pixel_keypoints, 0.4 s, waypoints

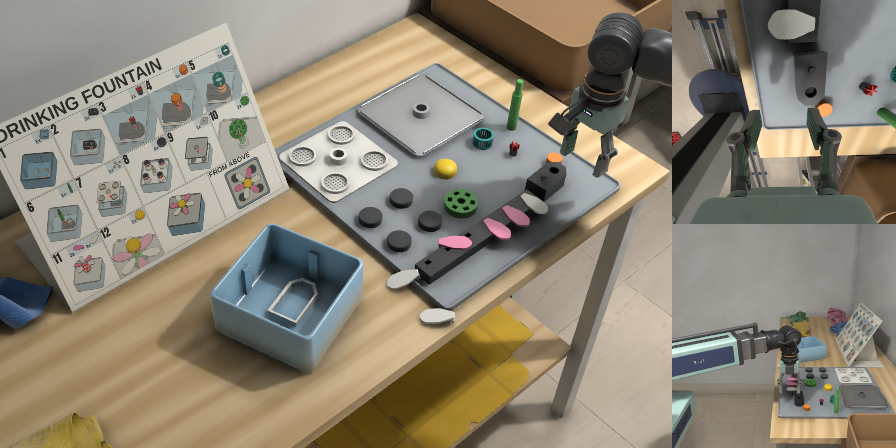R 412 -110 1522, -1 69 73, -64 -56 52, 57. Base. Camera 1109, 0 -69 -72

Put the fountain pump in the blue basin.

R755303494759407494722372494 B500500500
